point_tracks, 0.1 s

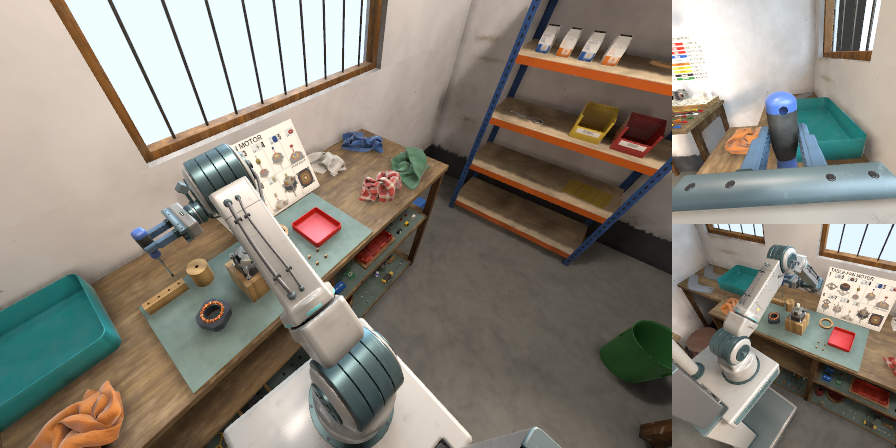R -478 51 698, -68 59 -44, -74 -50 46, 33. Base. Camera 781, 0 -68 -73
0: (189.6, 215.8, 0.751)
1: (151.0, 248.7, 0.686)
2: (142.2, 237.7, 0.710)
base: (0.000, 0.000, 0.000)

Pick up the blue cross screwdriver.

0: (192.1, 221.0, 0.765)
1: (153.5, 252.5, 0.702)
2: (146.5, 243.6, 0.721)
